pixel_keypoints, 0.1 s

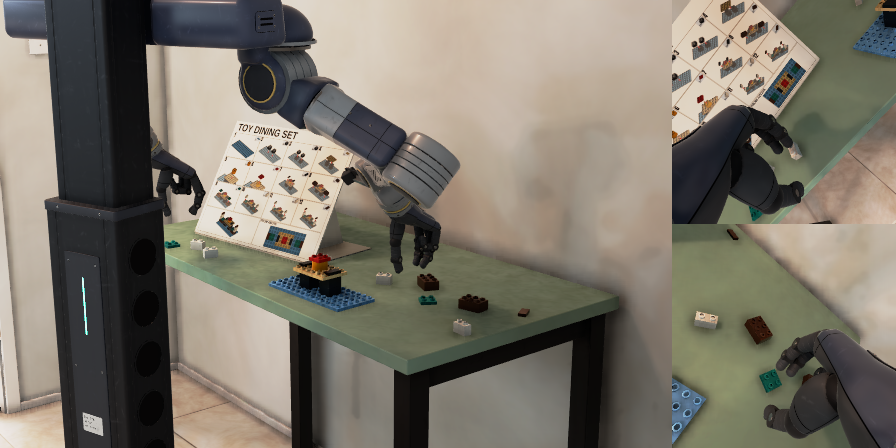R 142 76 2016, -3 96 27, 72 -17 67, 43, tips 15 19 124, 23 76 125, 6 77 125, -10 40 65, -21 39 59. L -343 -33 2300, 1 97 24, -93 10 -36, 41, tips 15 -18 124, 24 -75 126, 7 -75 126, -10 -40 66, -21 -39 60. Base. Camera 1413, -1 -97 -24

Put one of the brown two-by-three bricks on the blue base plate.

R596472497584566498604558496t500502500i500499500m500498500r500500500l500500500 L342396500330478499359474501t500500500i499500500m500500500r500500500l500500500 B500500500
